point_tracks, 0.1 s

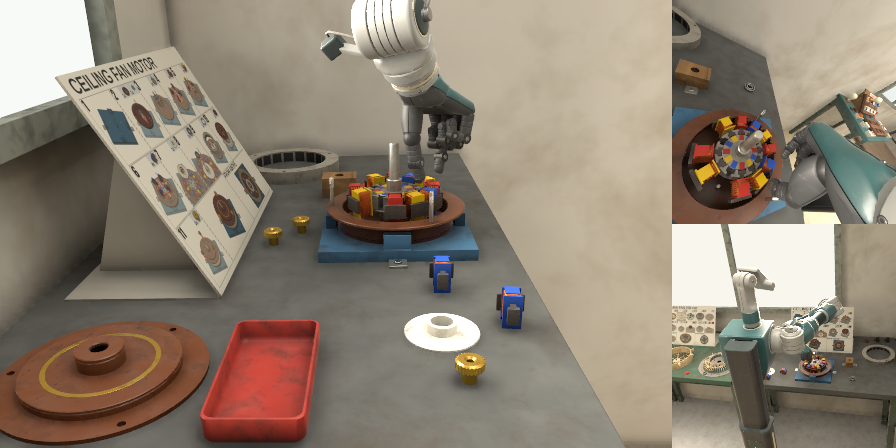R 127 -76 845, 6 94 35, 63 -31 72, 20, tips 15 23 124, 15 70 125, 7 44 66, -10 41 59, -22 41 53. Base. Camera 332, -4 -94 -34
0: (427.7, 77.1, 0.803)
1: (420.9, 170.6, 0.831)
2: (436.1, 163.5, 0.859)
3: (0.015, 0.023, 0.124)
4: (0.015, 0.070, 0.125)
5: (0.007, 0.044, 0.066)
6: (-0.010, 0.041, 0.059)
7: (-0.022, 0.041, 0.053)
base: (0.000, 0.000, 0.000)

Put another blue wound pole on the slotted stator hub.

0: (427.8, 80.1, 0.772)
1: (419.8, 177.4, 0.798)
2: (442.5, 170.8, 0.821)
3: (0.015, 0.022, 0.124)
4: (0.015, 0.072, 0.125)
5: (0.006, 0.044, 0.072)
6: (-0.010, 0.041, 0.064)
7: (-0.021, 0.039, 0.058)
